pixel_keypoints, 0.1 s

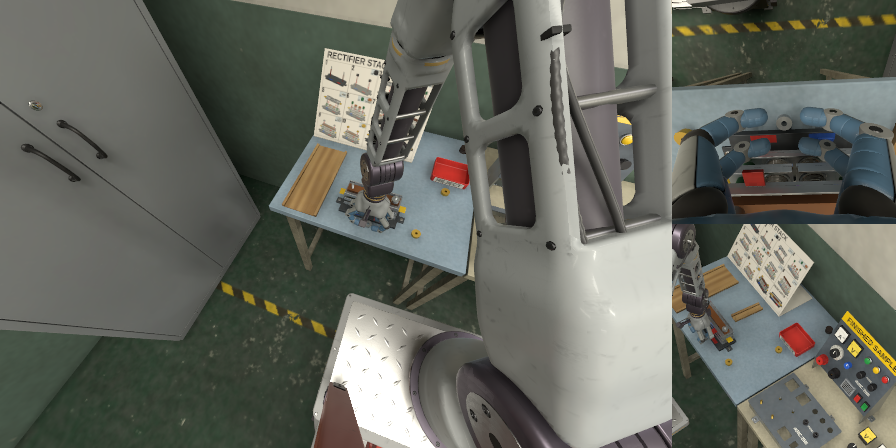R 100 -5 730, 0 48 88, -92 -33 19, 31, tips 18 -23 131, 18 24 131, -18 23 130, -18 -23 130. Camera 1502, 0 -48 -88

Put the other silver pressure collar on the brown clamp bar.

R535466509539502507521493508t500500500i500501500m500500500r500500500
